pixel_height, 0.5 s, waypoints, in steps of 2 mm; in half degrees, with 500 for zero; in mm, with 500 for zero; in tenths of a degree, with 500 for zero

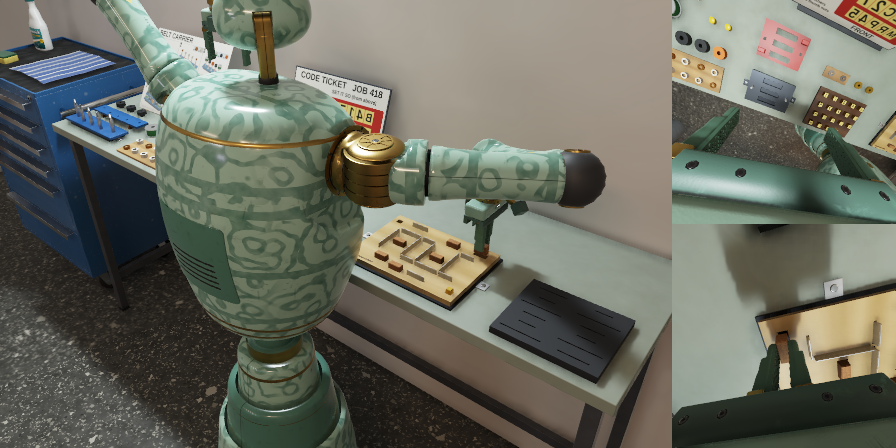R 301 762 1096, -1 100 0, -66 0 -75, 13. L -295 458 1538, 0 100 0, 84 0 -54, 110. Base. Camera 1692, -2 54 84, 100 3 0

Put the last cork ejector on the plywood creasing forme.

R481247458500500500487 L228057617500500500500 B500500500
